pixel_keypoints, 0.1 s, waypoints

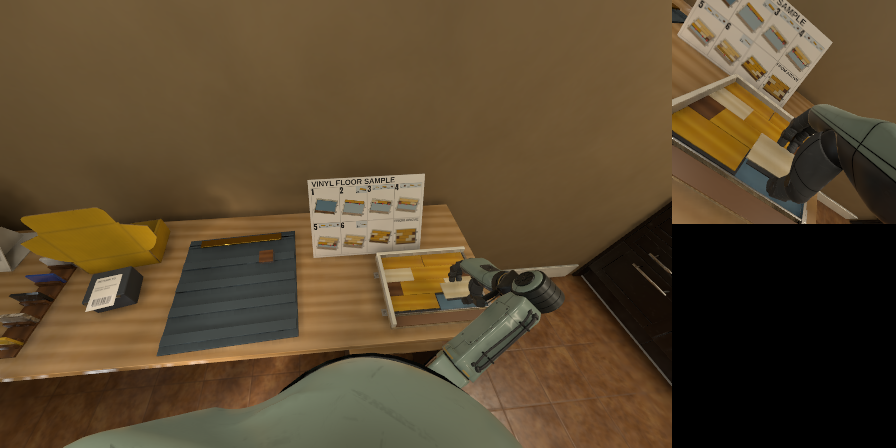R 388 200 784, -1 65 76, -10 -76 64, 52, tips 19 19 149, 31 90 150, 8 90 149, -13 51 67. Base. Head 23 49. Camera 1683, 0 -66 -75

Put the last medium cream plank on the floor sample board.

R636574536625614540616590526t500510499i500495499m501496500r500499501 B500500500
